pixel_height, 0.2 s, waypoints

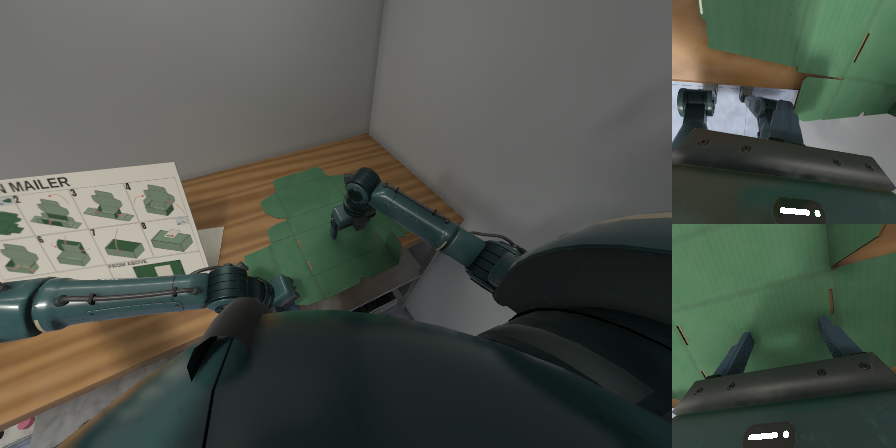R 38 530 426, -10 97 20, 89 0 45, 90. L -102 546 200, 36 91 19, 82 -41 41, 0. Base. Head -20 50. Camera 546, 0 76 64, 100 0 0

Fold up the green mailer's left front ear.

R348231001499500500501 L294300020499500500501 B500500500 E500500
